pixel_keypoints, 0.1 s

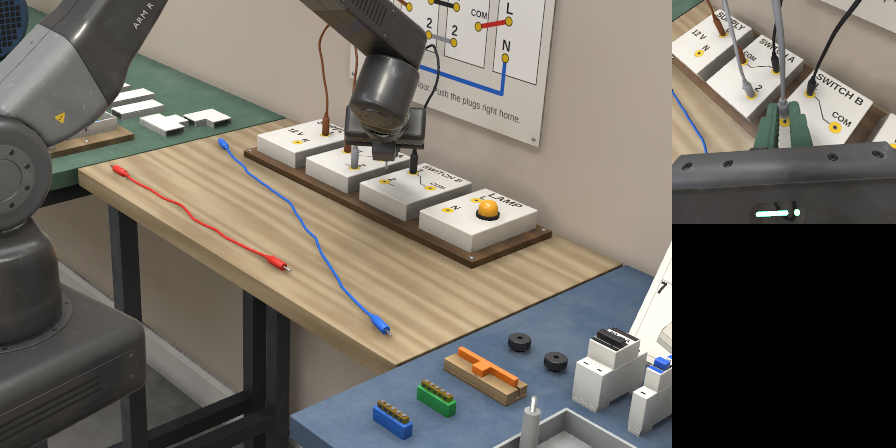R 76 -112 1633, 6 25 97, 99 6 -8, 11. Base. Camera 1473, 3 -91 -41

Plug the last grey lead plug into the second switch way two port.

R547358506541396505555398506 B500500500
